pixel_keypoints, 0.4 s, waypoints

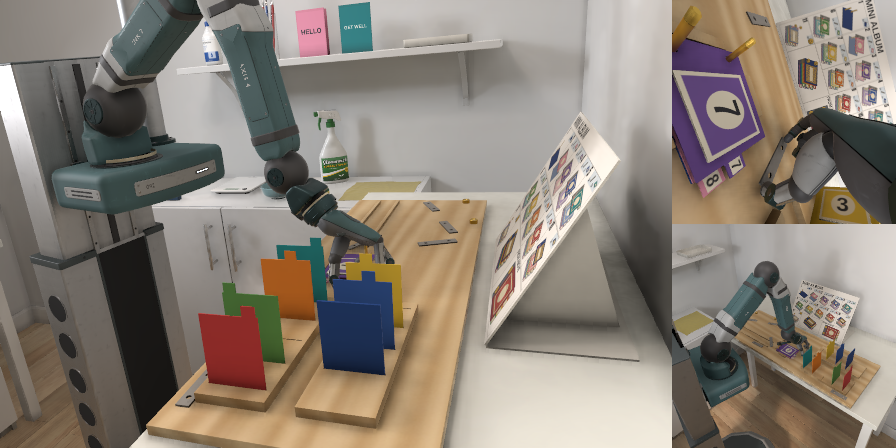R 47 108 901, 9 99 -7, 100 -9 -2, 45, tips 13 6 122, 15 88 122, 6 44 74. Base. Camera 414, -9 -95 -31

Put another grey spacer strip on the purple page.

R520493502513598502540595502t502505491i500495492m500500499
